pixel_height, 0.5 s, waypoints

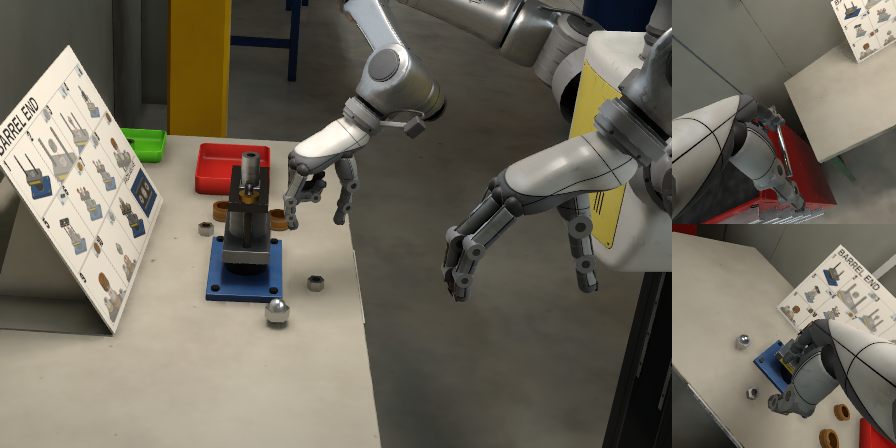R 24 636 1301, 0 100 -1, -94 -1 -35, 35, tips 13 16 134, 16 86 135, 7 47 79, -11 43 71. L 203 431 795, 0 100 0, 99 0 13, 104, tips 9 10 133, 25 -112 135, 7 -113 135, -11 -113 131. Base. Camera 750, 4 44 90, 100 -8 0

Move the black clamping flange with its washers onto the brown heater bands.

R279141220500525499508t500495500i500505500m500500501r500500500 L520274319 B500500500
